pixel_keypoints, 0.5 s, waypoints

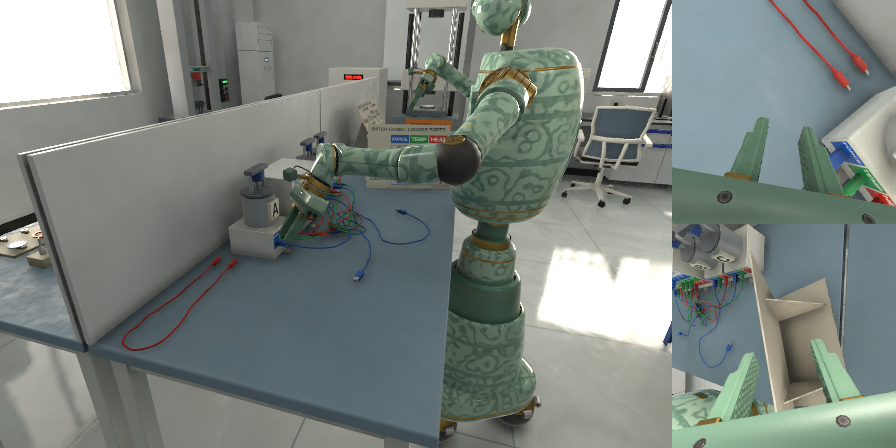R 331 -518 1657, -51 86 -9, 0 10 99, 50. L -119 25 928, -53 84 13, -42 -39 82, 30. Base. Camera 499, 1 -92 -40

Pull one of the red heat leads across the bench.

R589285500 L476451500446509495453520495
